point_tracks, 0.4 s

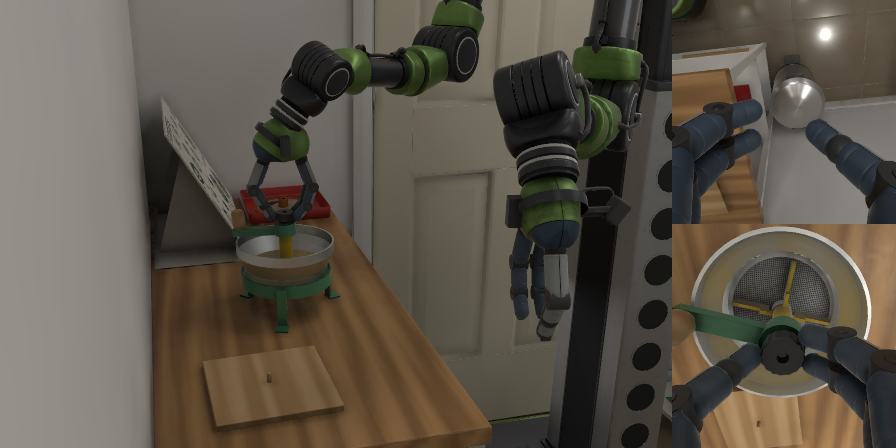R -85 -23 1233, 3 94 35, 97 -11 22, 26, tips 0 -24 146, 12 18 147, -12 20 147. L 216 96 793, 1 94 34, 4 34 -94, 30, tips 0 24 146, 12 -23 147, -12 -23 147. Base. Camera 569, -1 -94 -34
0: (280.0, 138.0, 1.192)
1: (270.1, 210.4, 1.228)
2: (297.2, 207.6, 1.238)
3: (0.000, -0.024, 0.146)
4: (0.012, 0.018, 0.147)
5: (-0.012, 0.020, 0.147)
10: (547.7, 206.7, 0.753)
11: (544.9, 324.6, 0.770)
12: (531.3, 303.5, 0.817)
13: (0.000, 0.024, 0.146)
14: (0.012, -0.023, 0.147)
15: (-0.012, -0.023, 0.147)
base: (0.000, 0.000, 0.000)

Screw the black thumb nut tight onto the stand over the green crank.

0: (280.3, 138.1, 1.192)
1: (275.3, 209.5, 1.232)
2: (291.0, 208.9, 1.233)
3: (0.000, -0.009, 0.142)
4: (0.012, 0.009, 0.144)
5: (-0.012, 0.010, 0.144)
10: (547.6, 206.6, 0.753)
11: (544.9, 324.6, 0.770)
12: (531.2, 303.4, 0.817)
14: (0.012, -0.023, 0.146)
